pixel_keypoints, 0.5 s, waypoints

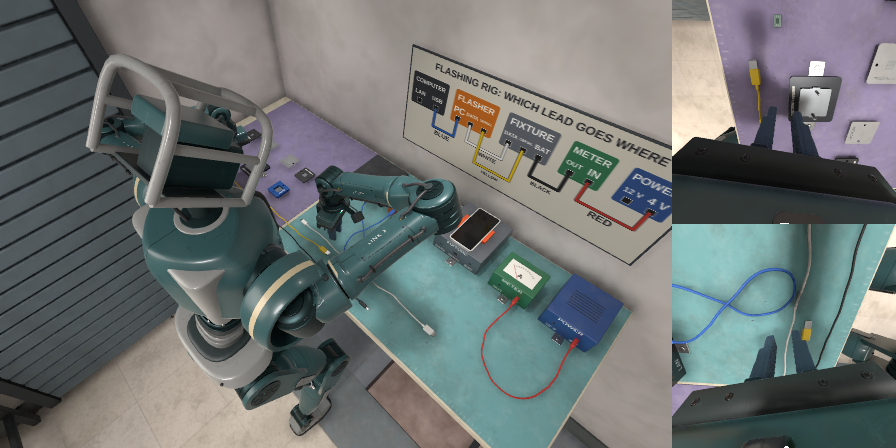R -2 24 1044, 5 62 79, -46 71 -53, 23. L -340 -217 1256, 8 60 79, 86 -45 26, 22. Base. Camera 904, -6 -61 -79

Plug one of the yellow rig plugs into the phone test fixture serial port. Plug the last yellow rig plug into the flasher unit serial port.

R485487477494520477483534481 L372364512388400513379409509 B500500500
